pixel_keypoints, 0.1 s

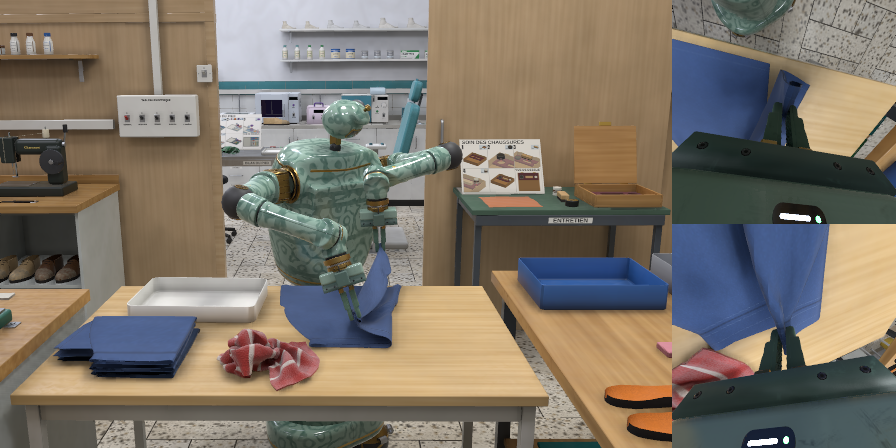R 47 228 1730, 31 95 -5, 95 -31 -5, 8. L 136 72 2110, 7 97 22, 100 -7 -3, 8. Base. Camera 1490, -1 -97 -23

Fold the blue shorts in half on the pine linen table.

R506567499517636499525632499 L541477500545533500539534500 B495494500
